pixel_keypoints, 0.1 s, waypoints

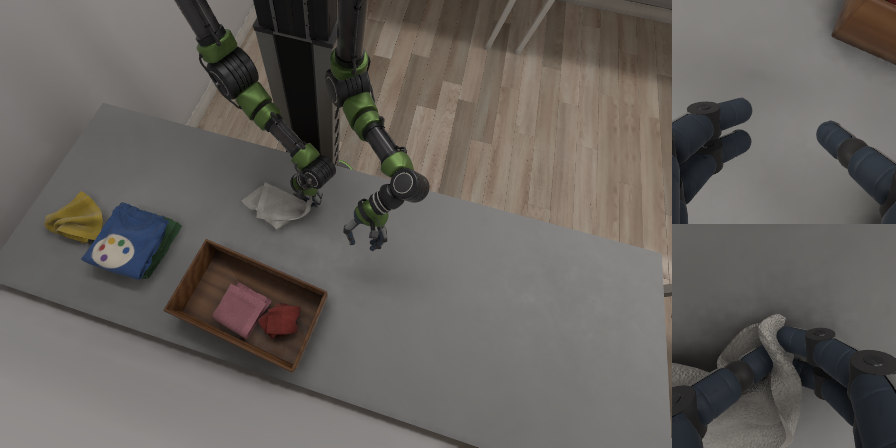R -89 -83 1122, 11 37 92, 94 25 -22, 1, tips 0 -13 143, 12 4 146, -12 7 144. L 78 53 904, -13 69 71, -99 -15 -3, 42, tips 0 30 146, 12 -29 146, -12 -29 147. Base. Camera 1835, 1 -34 -94

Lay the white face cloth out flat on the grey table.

R469442501472464503480467501t500520490i500483491m500484493 L534481500517523501535528500t500500500i500500501m500499500 B500500500
